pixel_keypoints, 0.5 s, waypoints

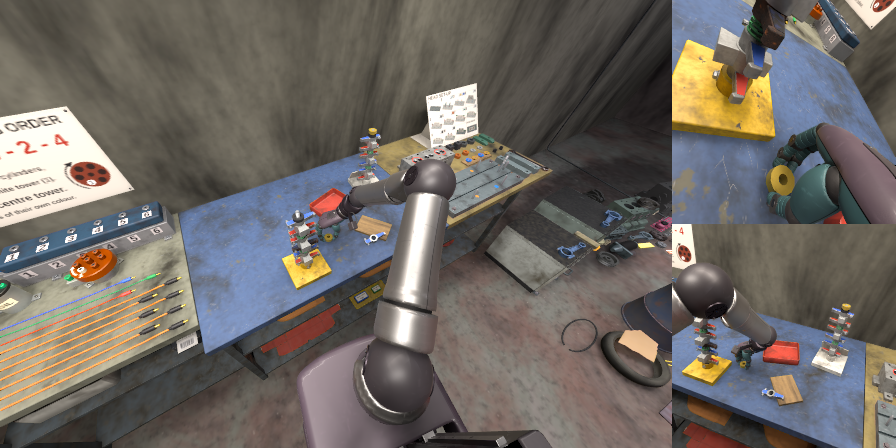R -30 54 965, 0 66 75, -100 0 0, 25, tips 15 27 124, 25 66 126, 6 67 125, -10 43 55, -22 42 51. Base. Head -19 48. Camera 1638, 0 -66 -75

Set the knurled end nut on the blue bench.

R490490505495519505487519505t502521494i498489497m500491497r500499500l501500500 B500500500 E500500
